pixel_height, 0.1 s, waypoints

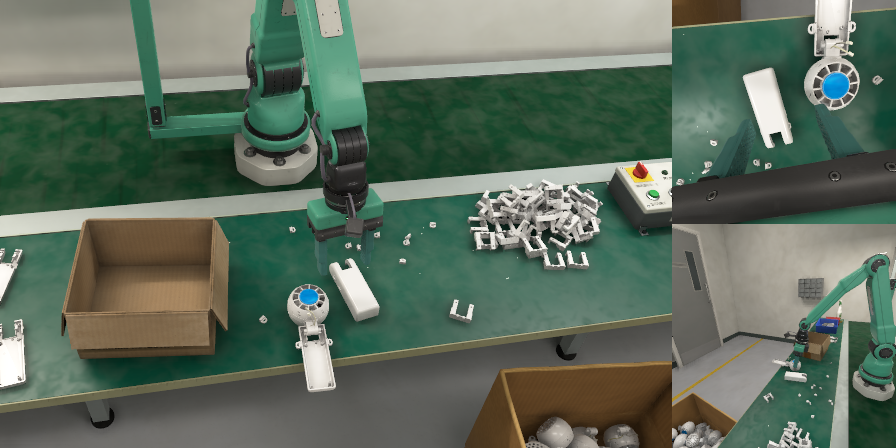R 77 855 724, 6 98 -17, -94 0 -35, 65. Camera 952, 5 73 69, 100 -7 0

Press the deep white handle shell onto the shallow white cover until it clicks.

R348251092486496493500
